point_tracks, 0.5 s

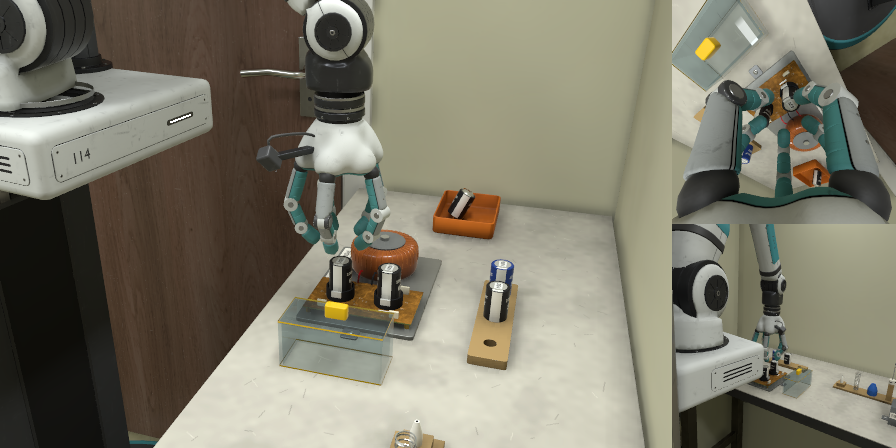R 5 10 847, 0 91 41, 31 -39 86, 48, tips 0 -32 146, 31 -10 147, 19 26 146, -19 25 146, -30 -9 147. Base. Camera 473, 0 -91 -41
0: (338.6, 139.9, 0.798)
1: (330.1, 242.5, 0.818)
2: (346.8, 220.8, 0.877)
3: (0.000, -0.032, 0.146)
4: (0.031, -0.010, 0.147)
5: (0.019, 0.026, 0.146)
6: (-0.019, 0.025, 0.146)
7: (-0.030, -0.009, 0.147)
base: (0.000, 0.000, 0.000)

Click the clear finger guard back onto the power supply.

0: (334.9, 163.2, 0.699)
1: (325.1, 279.3, 0.719)
2: (344.1, 252.0, 0.778)
3: (0.000, -0.033, 0.146)
4: (0.030, -0.010, 0.147)
6: (-0.019, 0.026, 0.146)
7: (-0.030, -0.010, 0.146)
